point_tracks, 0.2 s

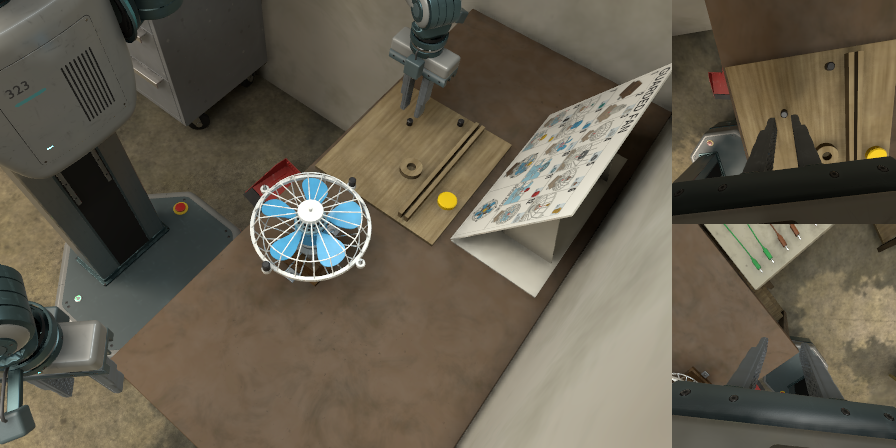R -314 204 694, -3 49 87, -100 6 -7, 51. L 163 -252 1161, -3 49 87, 78 56 -28, 24. Base. Camera 952, 3 -49 -87
0: (49.5, 356.8, 0.589)
1: (118.4, 380.3, 0.696)
2: (61.1, 385.0, 0.691)
10: (420.8, 63.7, 1.056)
11: (419.6, 110.6, 1.154)
12: (402.8, 100.4, 1.167)
base: (0.000, 0.000, 0.000)

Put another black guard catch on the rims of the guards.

0: (49.6, 356.6, 0.590)
1: (118.5, 380.1, 0.696)
2: (61.2, 384.9, 0.692)
10: (419.5, 69.7, 1.069)
11: (418.8, 115.7, 1.167)
12: (402.1, 105.6, 1.180)
